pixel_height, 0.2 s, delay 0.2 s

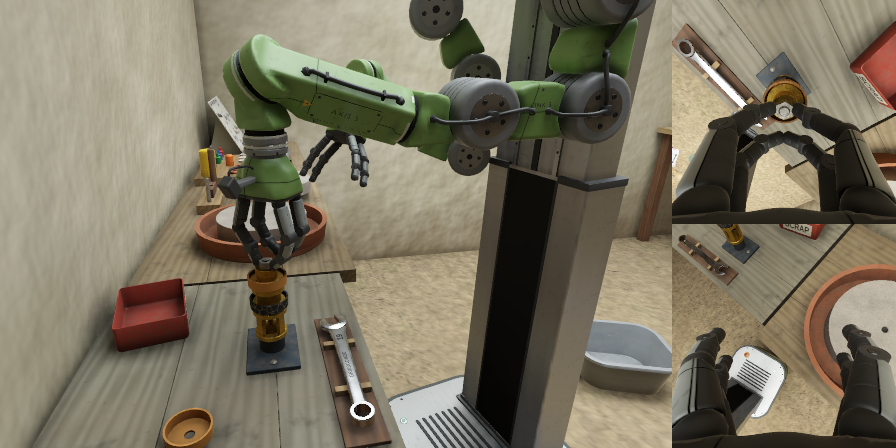R -9 241 937, -29 82 -49, -78 9 61, 126, tips 18 -74 147, 18 74 147, -18 74 147, -18 -74 147. L -96 265 572, 0 100 0, -87 0 49, 15, tips 18 15 146, 18 -16 147, -18 -6 143, -18 6 143. Base. Camera 425, 0 36 93, 100 1 0

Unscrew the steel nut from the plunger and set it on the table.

R332175185500500500500 L262253159501395500485t500484493i500524489m500514494r500486494 B500500500
